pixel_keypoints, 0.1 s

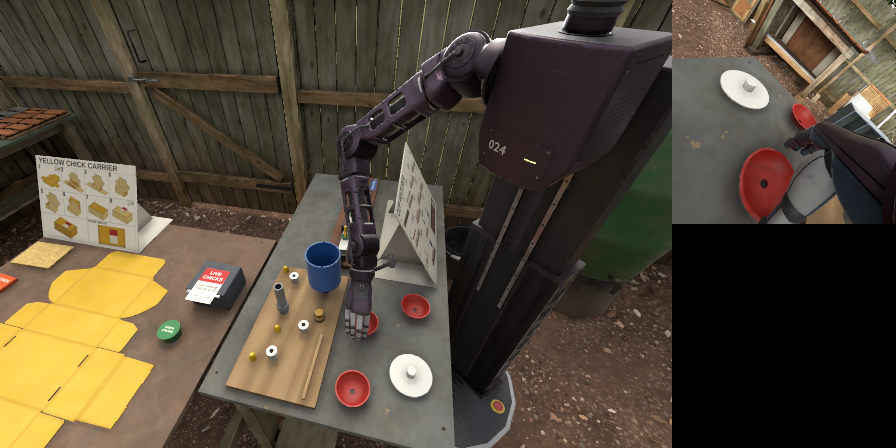R 74 250 810, 3 76 65, -14 65 -75, 81, tips 12 -16 101, 17 89 104, 3 95 103, -11 95 99, -24 92 83. Base. Camera 758, -3 -76 -65

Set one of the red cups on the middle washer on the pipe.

R528603513528619511525669512t500500500i500505497m500499500r500500500l500500500 B500500500
